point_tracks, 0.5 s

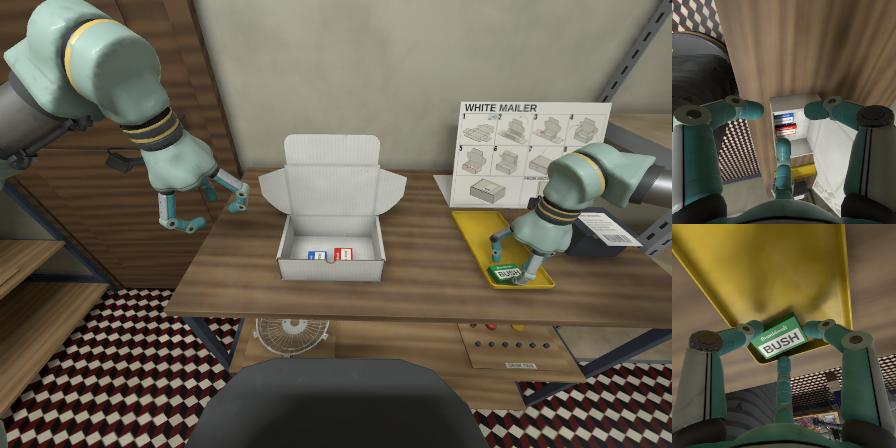R 398 96 551, 0 75 66, 62 52 -59, 52, tips 0 -35 146, 29 17 146, -29 17 146. L -209 -23 435, 9 59 80, -48 -68 56, 50, tips 0 33 134, 29 -16 134, -28 -17 134. Base. Head 1 42. Camera 473, 0 -74 -67
0: (542.9, 226.3, 0.471)
1: (496.5, 256.2, 0.572)
2: (530.2, 276.5, 0.530)
3: (0.000, -0.035, 0.146)
4: (0.029, 0.017, 0.146)
5: (-0.029, 0.017, 0.146)
10: (174.5, 155.1, 0.338)
11: (212.5, 197.9, 0.454)
12: (220.7, 223.6, 0.415)
13: (0.000, 0.033, 0.134)
14: (0.029, -0.016, 0.134)
15: (-0.028, -0.017, 0.134)
base: (0.000, 0.000, 0.000)
head: (0.011, 0.726)

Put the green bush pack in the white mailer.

0: (535.7, 226.2, 0.486)
1: (491.1, 254.9, 0.588)
2: (524.8, 275.4, 0.543)
3: (0.000, -0.036, 0.146)
4: (0.031, 0.018, 0.147)
5: (-0.031, 0.018, 0.147)
10: (174.2, 155.1, 0.338)
11: (212.4, 197.9, 0.454)
12: (220.6, 223.7, 0.415)
13: (0.000, 0.033, 0.135)
15: (-0.029, -0.017, 0.134)
